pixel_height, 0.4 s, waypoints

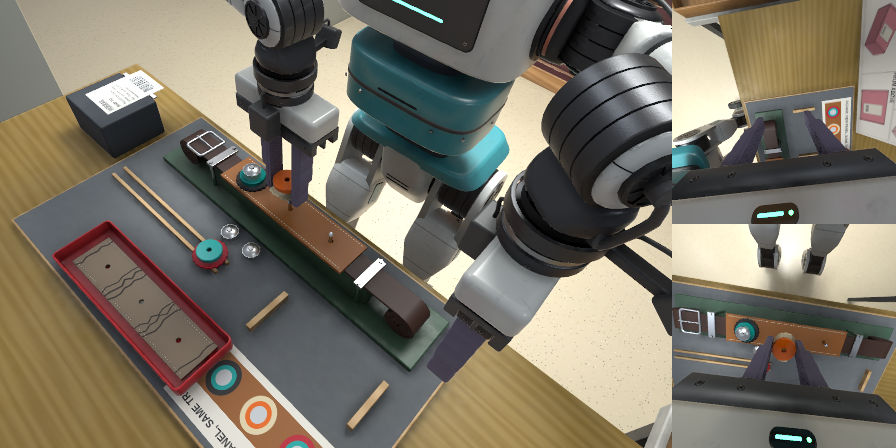R -36 478 426, -1 100 0, 74 1 -67, 39. L 156 400 174, 0 100 0, -67 0 -74, 74. Base. Camera 602, 6 79 60, 100 -7 0

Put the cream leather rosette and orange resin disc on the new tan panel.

R289188122500500499497 L465335202 B500500500
